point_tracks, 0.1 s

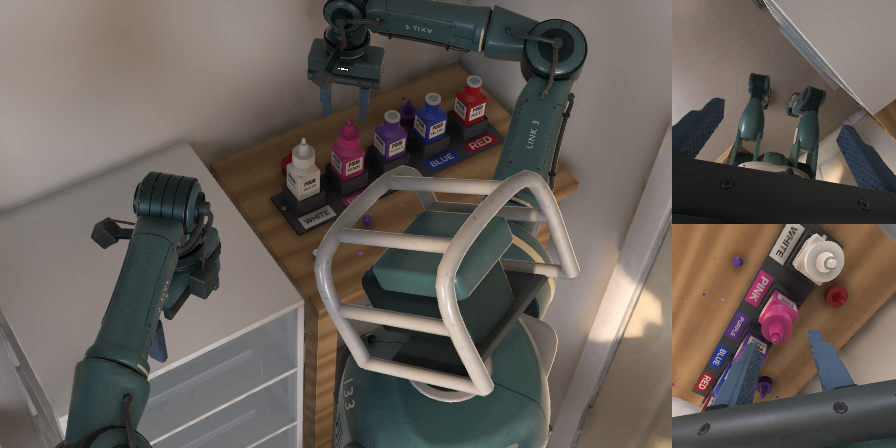R 14 -182 1674, -2 64 77, -98 -16 11, 47. L -184 111 1286, -3 64 77, 45 -68 59, 110. Base. Camera 1336, 3 -64 -77
0: (345.6, 50.5, 1.581)
1: (364.5, 111.5, 1.670)
2: (323.1, 105.4, 1.677)
10: (175.6, 253.0, 1.194)
11: (211.4, 276.4, 1.324)
12: (154.9, 353.9, 1.248)
base: (0.000, 0.000, 0.000)

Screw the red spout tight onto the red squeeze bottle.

0: (338.3, 48.5, 1.584)
1: (356.8, 103.3, 1.682)
2: (316.1, 109.9, 1.670)
10: (175.6, 253.0, 1.194)
11: (211.5, 276.3, 1.324)
12: (154.9, 353.8, 1.248)
